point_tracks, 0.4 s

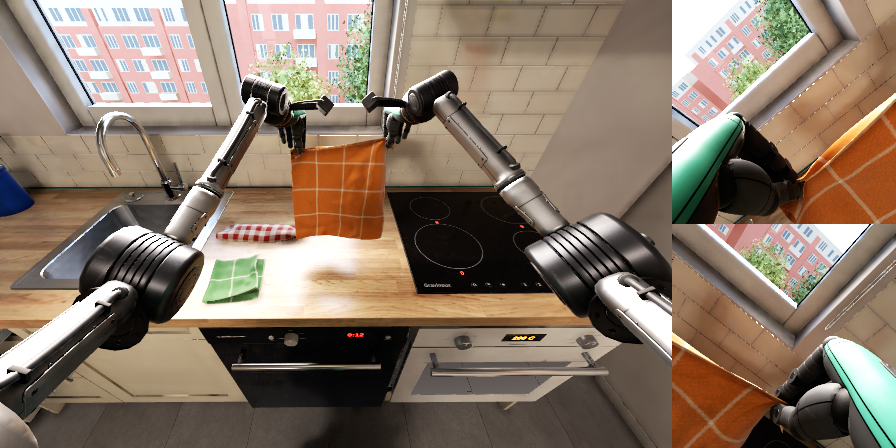R 132 -213 652, -4 50 86, -9 -86 50, 0, tips 13 40 125, 20 48 125, 3 47 125, -13 47 121, -28 49 109. L -92 -204 659, 3 54 84, -10 84 -54, 0, tips 14 -38 126, 18 -51 126, 3 -48 126, -13 -47 122, -28 -49 110. Base. Head 0 39. Camera 733, 0 -77 -63
0: (398.3, 96.2, 0.548)
1: (387.3, 142.6, 0.647)
2: (385.8, 137.2, 0.657)
3: (0.013, 0.040, 0.125)
4: (0.020, 0.048, 0.125)
5: (0.003, 0.047, 0.125)
6: (-0.013, 0.047, 0.121)
7: (-0.028, 0.049, 0.109)
10: (291.9, 100.9, 0.558)
11: (299.0, 147.2, 0.654)
12: (300.4, 142.0, 0.665)
13: (0.014, -0.038, 0.126)
14: (0.018, -0.051, 0.126)
15: (0.003, -0.048, 0.126)
16: (-0.013, -0.047, 0.122)
17: (-0.028, -0.049, 0.110)
base: (0.000, 0.000, 0.000)
head: (0.001, 0.679)

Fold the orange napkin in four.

0: (398.6, 96.0, 0.547)
1: (387.6, 142.6, 0.646)
2: (386.0, 137.0, 0.656)
3: (0.018, 0.066, 0.114)
4: (0.020, 0.036, 0.119)
5: (0.005, 0.041, 0.122)
7: (-0.028, 0.050, 0.109)
10: (292.1, 100.2, 0.558)
11: (299.2, 146.8, 0.653)
12: (300.6, 141.7, 0.664)
13: (0.018, -0.066, 0.114)
14: (0.019, -0.037, 0.120)
15: (0.005, -0.040, 0.122)
16: (-0.013, -0.048, 0.122)
17: (-0.028, -0.050, 0.110)
head: (0.003, 0.681)
